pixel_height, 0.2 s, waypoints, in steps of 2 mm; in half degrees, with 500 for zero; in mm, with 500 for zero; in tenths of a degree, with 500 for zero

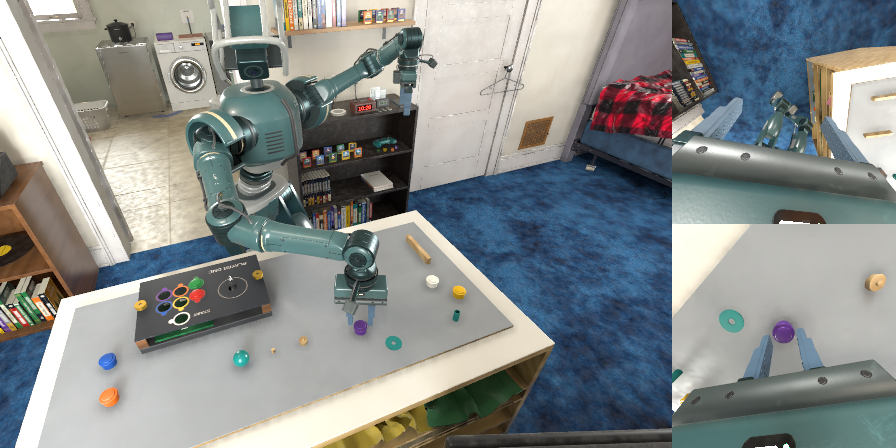R 41 661 543, 1 100 1, -100 1 7, 34. L 227 402 1247, 0 100 0, -3 0 -100, 110. Base. Camera 1573, -1 58 81, 100 2 0

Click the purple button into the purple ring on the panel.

R359320452 L404105586 B500500500
